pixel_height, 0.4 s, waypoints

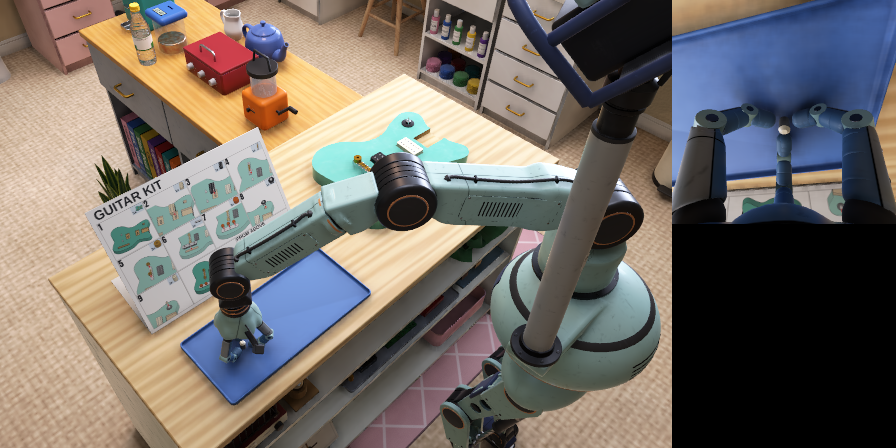R -185 1098 652, -1 100 0, -100 -1 -6, 22, tips 0 -19 132, 17 9 133, -17 10 133. Base. Camera 1105, 1 74 68, 100 -1 0

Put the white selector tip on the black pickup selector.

R242345007500500500478t500508500i492496500m508496500 B500500500
